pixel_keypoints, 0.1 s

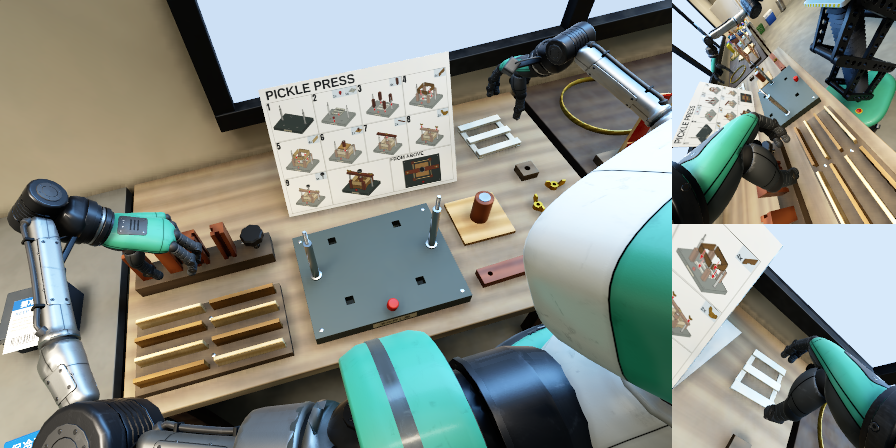R 390 -281 963, 10 59 80, -33 -74 58, 79, tips 15 0 124, 24 94 126, 6 94 125, -10 40 66, -22 39 60. L -278 79 716, 8 58 81, -97 24 -7, 41, tips 15 -19 125, 24 -75 125, 7 -75 125, -10 -40 66, -21 -39 59. Base. Camera 796, -10 -58 -81

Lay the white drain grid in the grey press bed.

R674275558674359553651320553t501500500i500500500m500500500r500500500l500500500 L306507500321573500354561500t500499500i500501500m500501500r499500500l500500500
